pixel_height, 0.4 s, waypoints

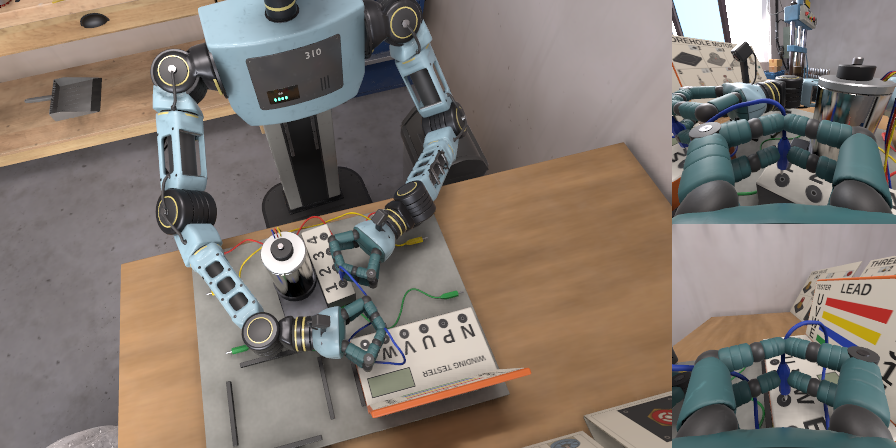R 46 718 177, 100 -1 2, 2 0 -100, 0, tips 19 -5 109, 19 7 109, -19 11 107, -19 -11 107. L -48 717 281, -72 -1 -70, -70 -1 72, 0, tips 19 6 108, 19 -6 108, -19 -11 108, -19 10 108. Base. Camera 848, -6 88 48, 100 7 0

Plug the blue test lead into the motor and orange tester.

R393331123506500500500t500513488i500482483m500485487r500516487 L336277122505500502500t500489491i500516485m500517485r500483486 B500500500
